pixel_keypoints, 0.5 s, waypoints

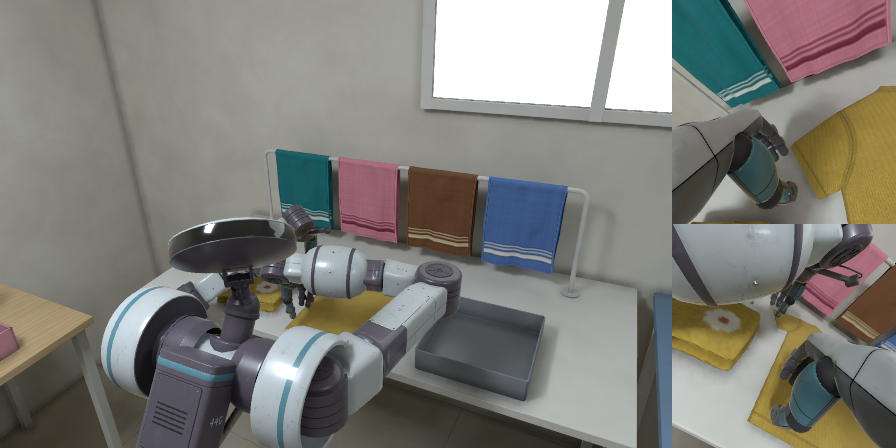R -120 263 1633, 5 89 45, 46 -42 78, 45, tips 22 25 153, 30 91 154, 6 91 155. L -92 138 1891, 4 90 44, -2 44 -90, 46, tips 22 -25 153, 30 -91 154, 6 -91 154. Base. Camera 1816, -4 -90 -44

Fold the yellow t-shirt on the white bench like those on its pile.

R455585507452642504465623509t500500500i500500500m500500500 L481516513483564516483553510t500500500m500500500 B500500500
